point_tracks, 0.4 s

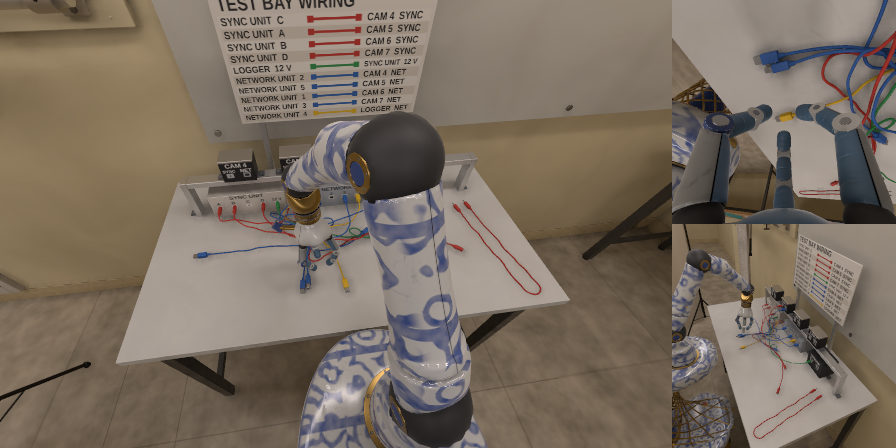R -43 97 737, 13 75 64, 65 -56 52, 32, tips 0 -24 147, 21 12 146, -21 12 147. Base. Head -8 50. Camera 1525, 0 -64 -77
0: (310.4, 225.7, 0.659)
1: (312.2, 265.4, 0.723)
2: (325.5, 253.3, 0.750)
3: (0.000, -0.024, 0.147)
4: (0.021, 0.012, 0.146)
5: (-0.021, 0.012, 0.147)
base: (0.000, 0.000, 0.000)
head: (-0.140, 0.872)

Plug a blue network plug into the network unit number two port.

0: (299.3, 228.5, 0.664)
1: (295.5, 266.3, 0.730)
2: (313.9, 260.0, 0.746)
